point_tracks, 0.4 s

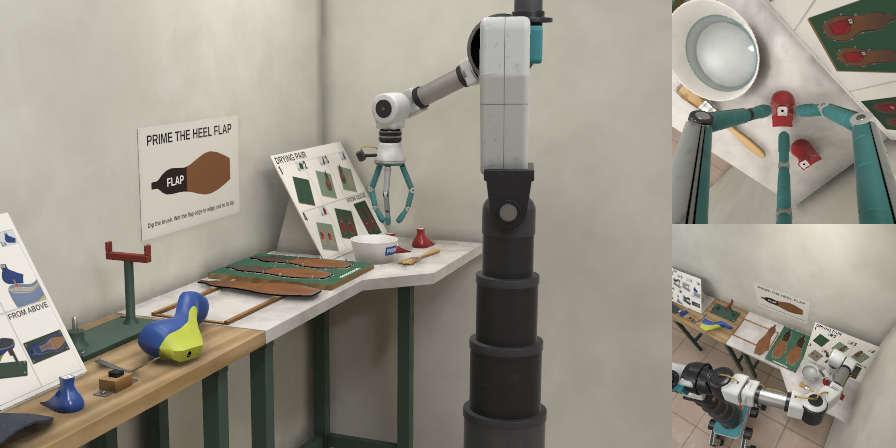R 141 -13 2739, 0 99 17, 21 -17 96, 35, tips 0 -24 200, 21 12 199, -21 12 199. Base. Camera 543, -1 -99 -17
0: (389.1, 172.7, 2.719)
1: (387.1, 219.9, 2.712)
2: (390.4, 216.5, 2.766)
3: (0.000, -0.024, 0.200)
4: (0.021, 0.012, 0.199)
5: (-0.021, 0.012, 0.199)
base: (0.000, 0.000, 0.000)

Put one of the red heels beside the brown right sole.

0: (389.8, 185.6, 2.723)
1: (388.2, 232.8, 2.717)
2: (391.7, 228.9, 2.771)
4: (0.021, 0.012, 0.200)
5: (-0.021, 0.012, 0.200)
